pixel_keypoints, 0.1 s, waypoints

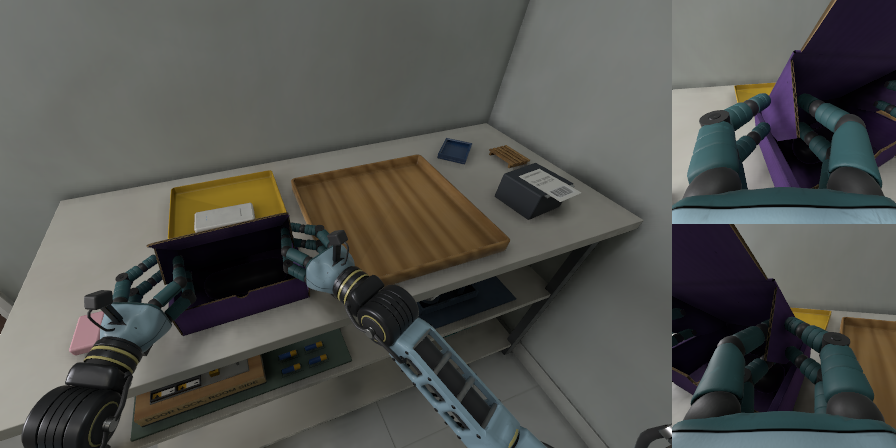R -80 27 574, -71 -48 52, 71 -44 56, 1, tips 18 -9 131, 19 8 132, -19 8 131, -19 -9 131. L -277 77 524, 9 -67 74, 99 2 -11, 27, tips 19 21 131, 19 -21 131, -19 -24 131, -19 21 131. Base. Head -16 42. Camera 521, 0 -74 -68

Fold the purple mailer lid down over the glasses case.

R502576503452524506459518501t500505498i500495498m500496498r500502499 L291671493346570495317569495t500501500i500500500m500503500r500500500 B500500501 E504500
